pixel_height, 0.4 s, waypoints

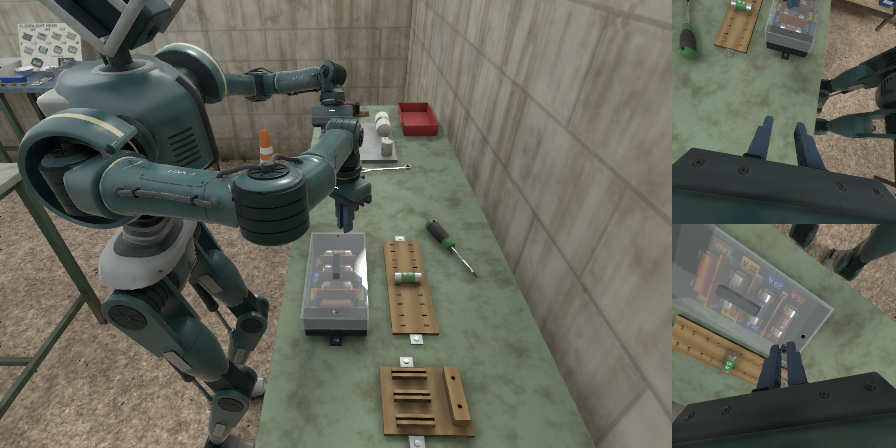R 9 507 663, 0 100 -1, -68 1 73, 9. L -19 470 940, -1 82 -57, -100 0 3, 30. Camera 623, -1 61 80, 100 2 0

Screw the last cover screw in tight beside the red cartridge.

R338222099500482500491 L332151153
